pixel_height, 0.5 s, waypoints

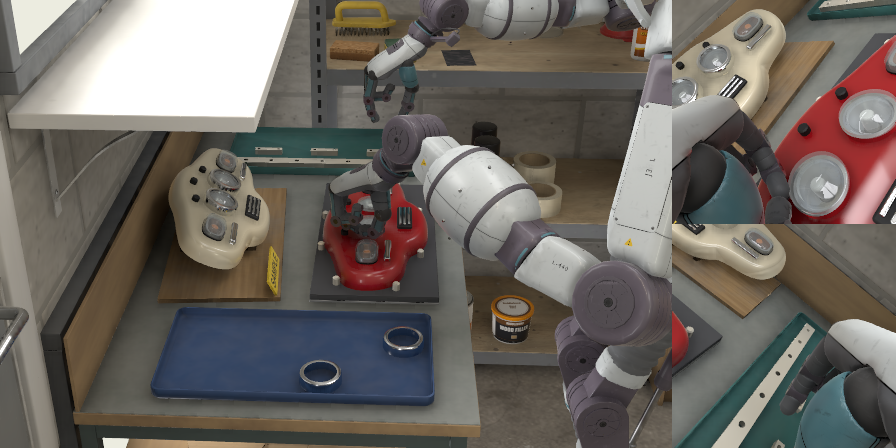R 107 805 1979, 0 100 0, -99 0 -12, 23, tips 21 28 153, 23 88 155, 8 54 93. L 34 872 1559, 0 100 0, 87 0 -50, 0, tips 24 -47 132, 29 -65 134, 9 -55 83. Base. Camera 925, 0 48 88, 100 1 0

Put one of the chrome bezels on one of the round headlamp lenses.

R388112120500500500501t500500500i500500500m500501500 L362220085500494500500t500500500i500499500m500498496 B500500500
